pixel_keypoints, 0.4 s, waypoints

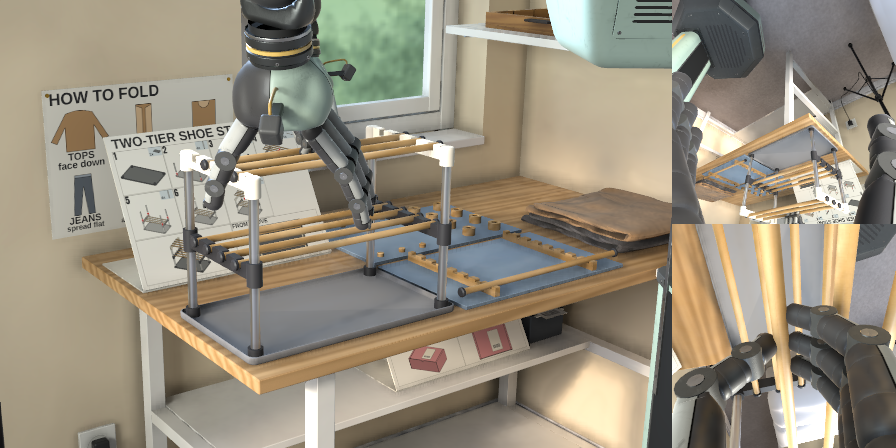R -41 -132 1718, 9 98 15, 56 7 -82, 6, tips 0 -14 144, 23 9 146, 0 10 147, -23 10 146. L -45 -25 989, 3 85 53, -99 -5 14, 126, tips 0 76 145, 23 -74 147, 0 -74 147, -23 -74 147. Base. Camera 666, 1 -96 -29

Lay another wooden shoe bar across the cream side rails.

R468274500470381501480381498t500499500i500502500m500502500r500502500 B500500500
